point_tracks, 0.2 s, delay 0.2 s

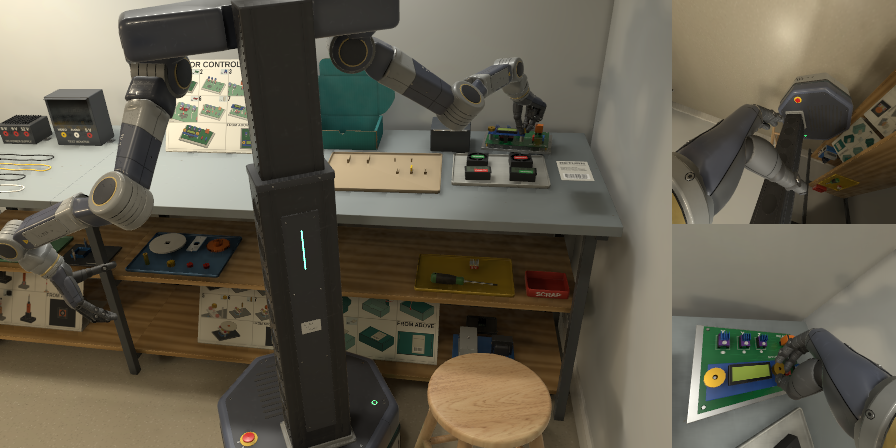R 568 -287 1803, 7 86 50, 80 -34 49, 9, tips 12 35 123, 25 61 124, 6 56 123, -10 43 56, -22 42 51. L -527 155 1394, 79 3 62, 2 -100 3, 96, tips 15 12 123, 21 -106 124, 4 -106 125, -13 -107 122, -28 -104 102. Base. Camera 1545, -6 -87 -50
0: (526.5, 89.3, 1.743)
1: (519.7, 129.3, 1.796)
2: (525.8, 126.8, 1.810)
3: (0.012, 0.035, 0.123)
4: (0.025, 0.061, 0.124)
5: (0.006, 0.056, 0.123)
6: (-0.010, 0.043, 0.056)
7: (-0.022, 0.042, 0.051)
10: (54.2, 291.3, 1.320)
11: (110.3, 264.6, 1.395)
12: (108.7, 314.3, 1.392)
13: (0.015, 0.012, 0.123)
14: (0.021, -0.106, 0.124)
15: (0.004, -0.106, 0.125)
16: (-0.013, -0.107, 0.122)
17: (-0.028, -0.104, 0.102)
base: (0.000, 0.000, 0.000)

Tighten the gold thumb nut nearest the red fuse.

0: (526.8, 89.5, 1.742)
1: (520.9, 129.2, 1.797)
2: (525.2, 127.4, 1.807)
3: (0.026, 0.064, 0.109)
4: (0.021, 0.044, 0.117)
5: (0.005, 0.047, 0.118)
6: (-0.010, 0.042, 0.056)
7: (-0.021, 0.042, 0.051)
10: (54.2, 291.2, 1.320)
11: (110.3, 264.5, 1.396)
12: (108.7, 314.2, 1.393)
